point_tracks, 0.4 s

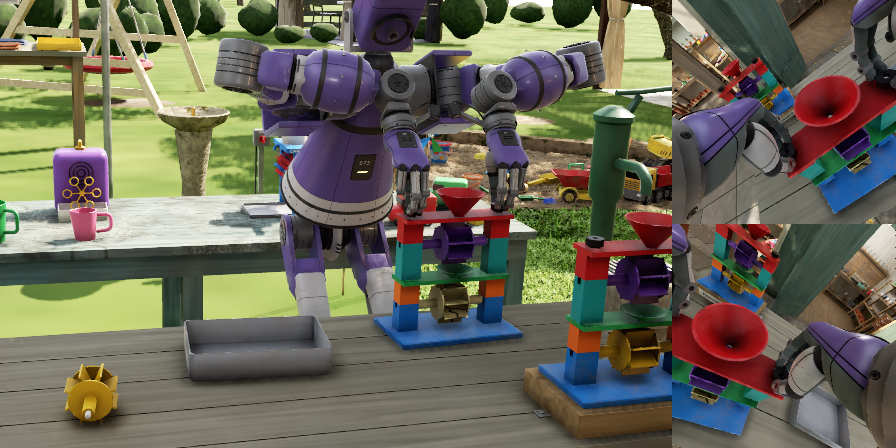R 139 -33 1768, -4 97 25, 23 26 -94, 20, tips 16 27 124, 24 62 126, 6 63 125, -10 41 60. L 309 -41 1827, -4 97 25, -24 -26 94, 19, tips 14 -26 124, 23 -61 125, 6 -60 125, -10 -40 61. Base. Camera 665, 4 -97 -25
0: (415.0, 140.4, 1.738)
1: (407.8, 202.5, 1.787)
2: (414.3, 207.7, 1.750)
3: (0.016, 0.027, 0.124)
4: (0.024, 0.062, 0.126)
5: (0.006, 0.063, 0.125)
6: (-0.010, 0.041, 0.060)
10: (503.6, 138.7, 1.797)
11: (494.2, 198.9, 1.846)
12: (502.4, 203.7, 1.809)
13: (0.014, -0.026, 0.124)
14: (0.023, -0.061, 0.125)
15: (0.006, -0.060, 0.125)
16: (-0.010, -0.040, 0.061)
base: (0.000, 0.000, 0.000)

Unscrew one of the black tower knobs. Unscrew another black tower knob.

0: (414.2, 140.2, 1.737)
1: (405.0, 203.7, 1.775)
2: (416.2, 206.0, 1.760)
3: (0.016, 0.045, 0.119)
4: (0.022, 0.053, 0.123)
5: (0.006, 0.055, 0.122)
6: (-0.010, 0.041, 0.057)
10: (502.9, 138.6, 1.796)
11: (492.3, 200.3, 1.833)
12: (503.6, 202.3, 1.820)
13: (0.017, -0.043, 0.119)
14: (0.022, -0.055, 0.123)
15: (0.006, -0.051, 0.121)
16: (-0.010, -0.041, 0.057)
